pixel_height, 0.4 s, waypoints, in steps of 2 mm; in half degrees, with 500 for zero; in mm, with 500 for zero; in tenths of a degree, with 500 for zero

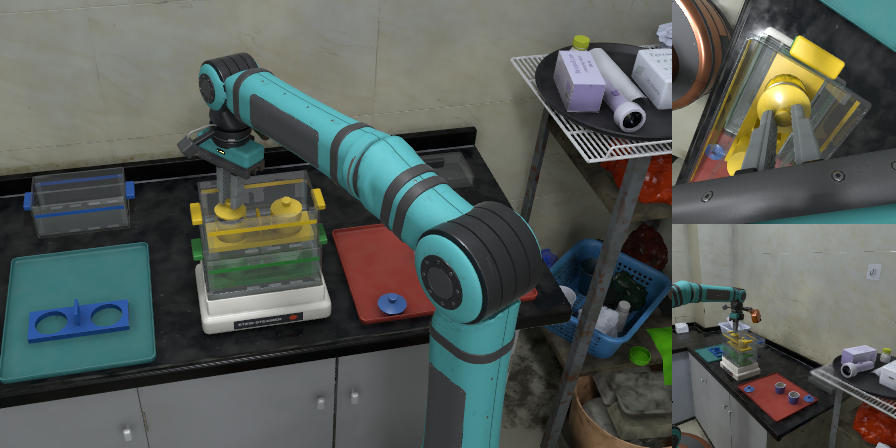R -162 907 1135, -5 100 -7, -81 0 58, 16. Base. Camera 1893, 2 65 76, 100 -2 0

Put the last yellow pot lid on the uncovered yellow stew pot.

R230202489500500500484 B500500500
